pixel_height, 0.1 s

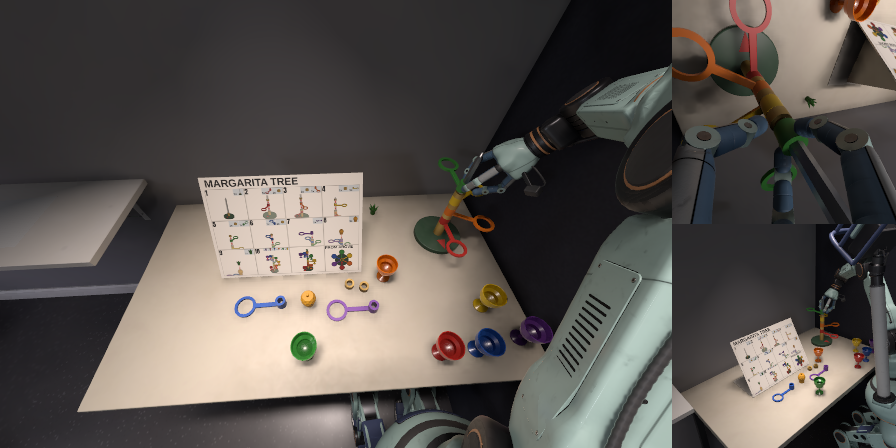R 353 428 467, -44 88 17, -82 -47 31, 29, tips 0 -27 147, 18 10 147, -19 9 146. Base. Camera 666, 0 79 62, 100 0 0

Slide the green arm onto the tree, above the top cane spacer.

R468186230500500500485i486499495m514499495 B500500500
